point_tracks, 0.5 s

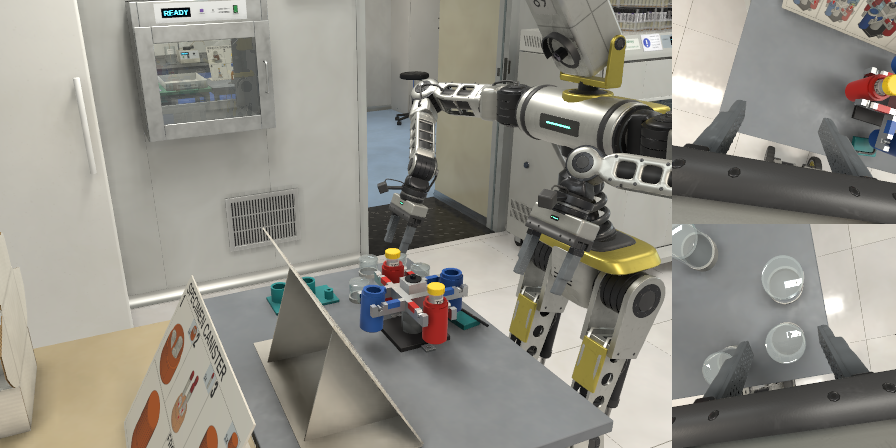R 158 50 1625, -30 93 21, -38 -32 87, 72. L 354 93 1079, -35 92 16, -44 -32 84, 80. Base. Camera 722, -3 -93 -36
0: (409.9, 199.1, 1.600)
1: (403.3, 248.1, 1.585)
2: (387.3, 236.0, 1.665)
10: (566.0, 212.7, 1.059)
11: (518.0, 265.5, 1.121)
12: (559.3, 287.9, 1.037)
base: (0.000, 0.000, 0.000)

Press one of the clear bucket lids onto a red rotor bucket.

0: (410.7, 216.0, 1.614)
1: (403.6, 264.6, 1.600)
2: (387.9, 251.5, 1.680)
10: (566.0, 212.8, 1.059)
11: (517.9, 265.6, 1.121)
12: (559.2, 288.0, 1.037)
